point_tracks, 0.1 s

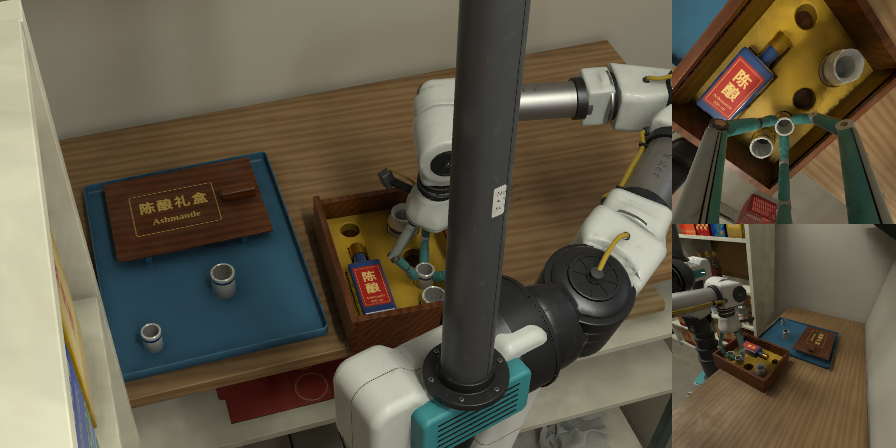R 140 72 1538, -2 62 79, 88 -36 30, 24, tips 0 -17 198, 17 9 199, -16 10 199. Base. Camera 1223, 0 -69 -73
0: (430.9, 221.8, 1.444)
1: (411.7, 274.1, 1.532)
2: (435.6, 263.6, 1.545)
3: (0.000, -0.017, 0.198)
4: (0.017, 0.009, 0.199)
5: (-0.016, 0.010, 0.199)
base: (0.000, 0.000, 0.000)

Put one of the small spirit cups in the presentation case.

0: (430.4, 226.6, 1.452)
1: (415.1, 276.6, 1.542)
2: (431.0, 269.6, 1.551)
3: (0.000, -0.005, 0.195)
4: (0.001, 0.000, 0.193)
5: (0.000, 0.001, 0.193)
